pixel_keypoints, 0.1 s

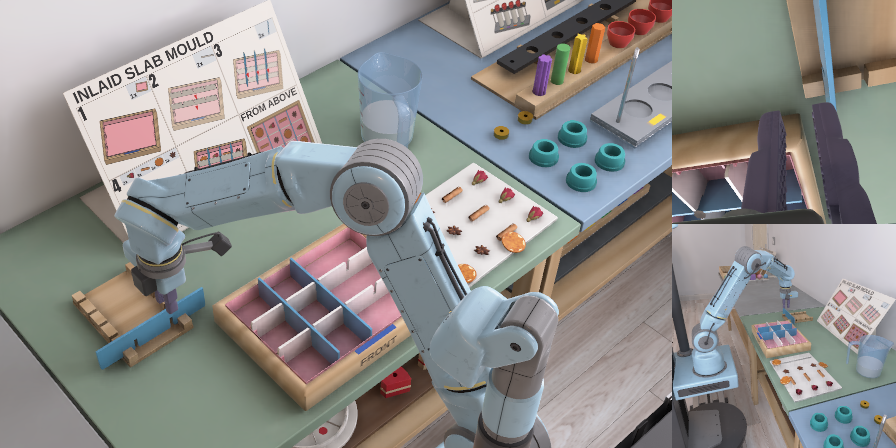R -250 119 1469, 0 70 71, -65 -54 53, 16. Base. Camera 2014, 0 -70 -71

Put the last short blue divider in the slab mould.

R315545511 B500500500
